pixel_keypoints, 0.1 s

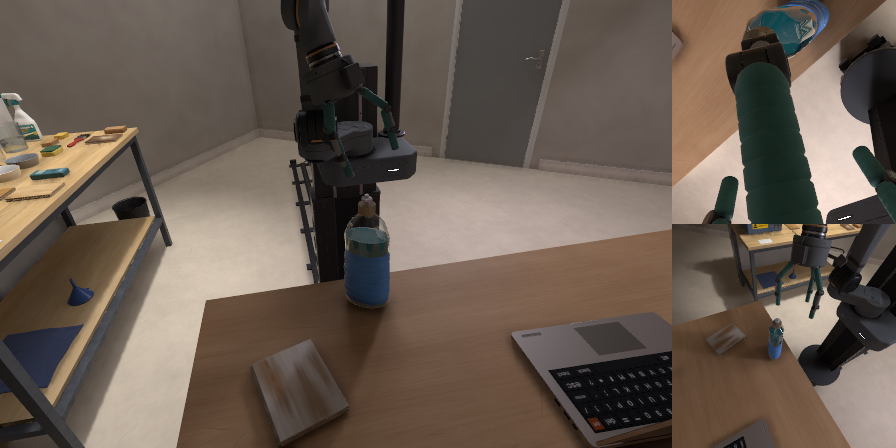R 55 -125 724, 37 86 35, -93 37 6, 128. Camera 572, -5 -86 -51

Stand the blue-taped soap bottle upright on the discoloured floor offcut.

R484349506542407491478455500
